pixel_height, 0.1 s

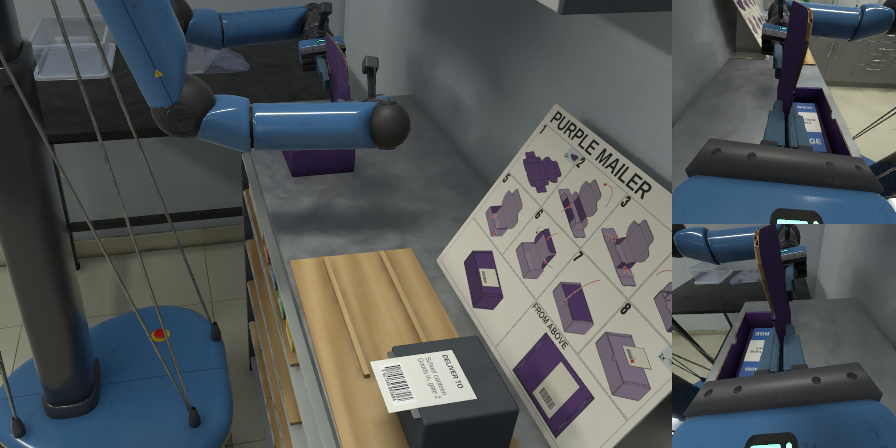R 41 514 1190, -27 27 93, 94 -13 31, 8. L 10 512 1311, 20 27 -94, -98 12 -18, 7. Base. Camera 637, 2 55 84, 100 -4 0

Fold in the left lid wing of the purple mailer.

R346105123500500500492 L330080125500500500540 B500500500
